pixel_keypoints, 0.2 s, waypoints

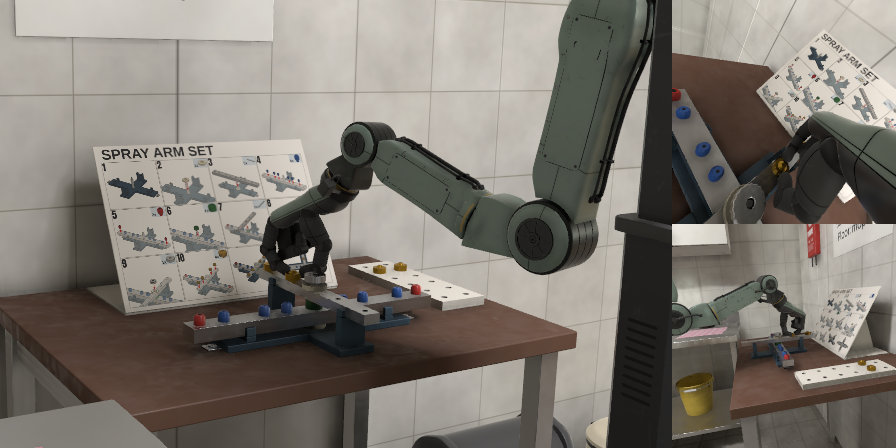R -69 87 1687, -4 98 19, -83 -14 55, 8, tips 17 36 129, 24 72 130, 8 54 76, -14 52 67. Base. Camera 487, 3 -98 -19

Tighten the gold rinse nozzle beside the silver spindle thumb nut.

R458473499465581498449576499t500500500i500501500m500499500r500500500
